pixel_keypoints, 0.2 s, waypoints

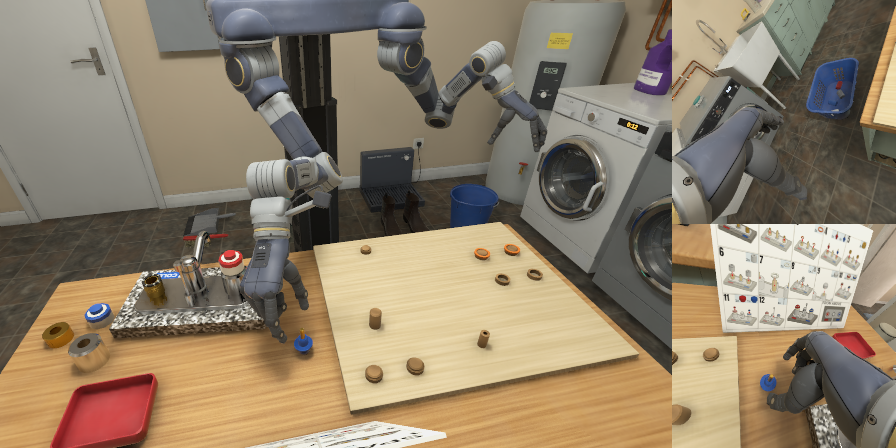R -72 158 601, 33 86 40, -39 51 -77, 40, tips 15 9 124, 15 84 125, 6 43 74, -10 40 64, -21 39 59. L 491 -221 993, 2 84 55, -89 -24 40, 96, tips 15 12 123, 21 -106 124, 4 -106 125, -13 -107 122, -28 -104 102. Base. Camera 539, -2 -84 -55

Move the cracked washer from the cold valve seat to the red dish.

R434545474462616489448651493t500500500i500500500m500500500r500500501l500500500 L687313500 B500500500
